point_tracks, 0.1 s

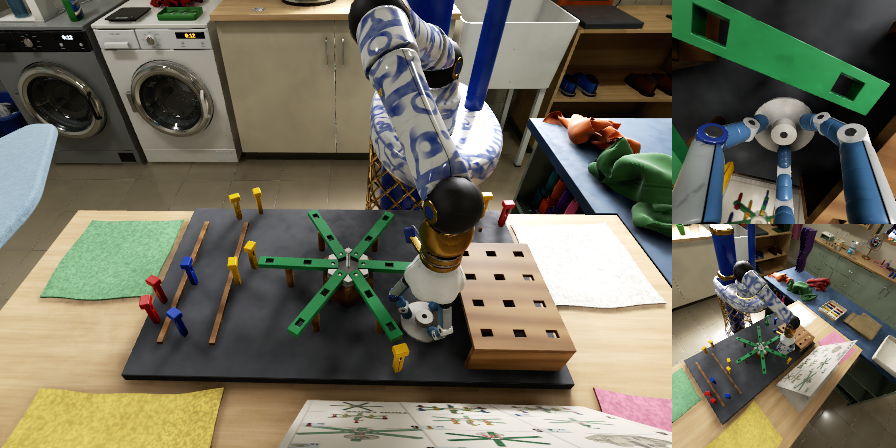R 155 159 666, 2 73 69, 98 14 -17, 42, tips 0 -29 147, 25 14 147, -25 15 147. Base. Camera 614, -1 -73 -69
0: (435.3, 270.0, 0.583)
1: (405.9, 311.1, 0.671)
2: (442.1, 317.4, 0.661)
3: (0.000, -0.029, 0.147)
4: (0.025, 0.014, 0.147)
5: (-0.025, 0.015, 0.147)
base: (0.000, 0.000, 0.000)

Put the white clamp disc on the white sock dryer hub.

0: (435.3, 270.2, 0.584)
1: (406.5, 311.4, 0.671)
2: (441.5, 317.5, 0.661)
3: (0.000, -0.026, 0.147)
4: (0.023, 0.013, 0.147)
5: (-0.023, 0.013, 0.147)
